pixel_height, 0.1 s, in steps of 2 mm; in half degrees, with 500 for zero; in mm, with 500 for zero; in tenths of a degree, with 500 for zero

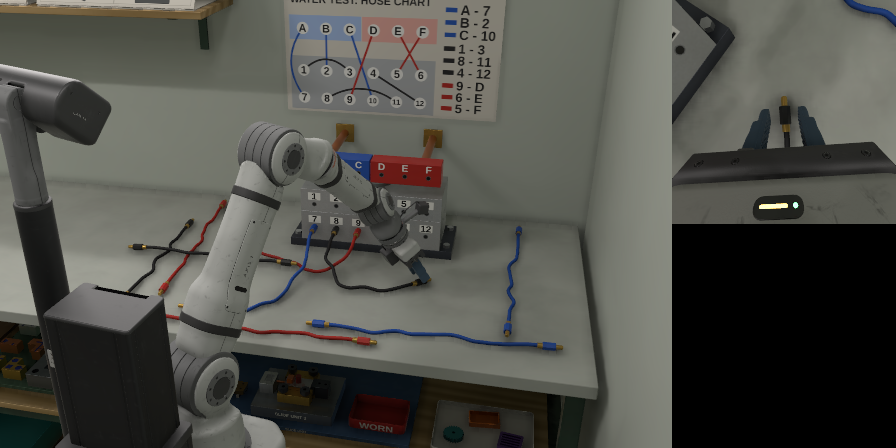R 181 855 1506, 48 85 22, 43 -1 -90, 35. Base. Camera 1739, 0 44 90, 100 1 0

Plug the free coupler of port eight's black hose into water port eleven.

R418276437501500499497 B500500500
